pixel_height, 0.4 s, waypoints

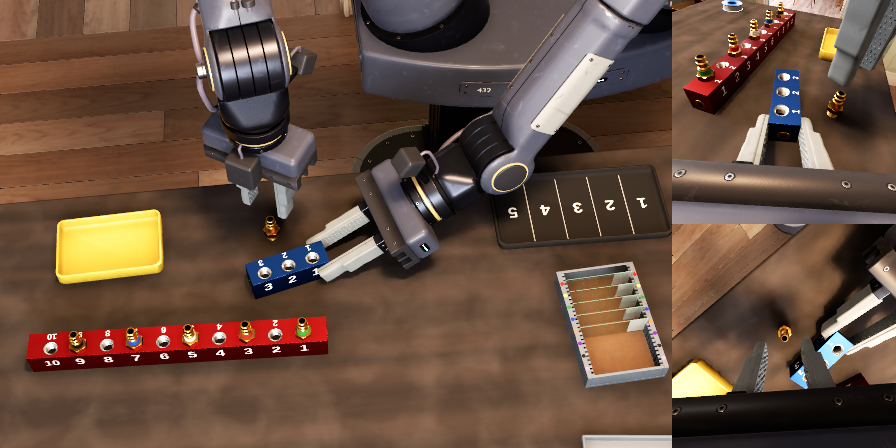R -109 1001 737, 0 100 1, 90 0 -45, 34. L -47 1056 694, -86 41 -31, -35 0 94, 30. Camera 1074, -3 82 57, 100 3 0

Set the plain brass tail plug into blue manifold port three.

R270223026500500500495 L324256019500500500470
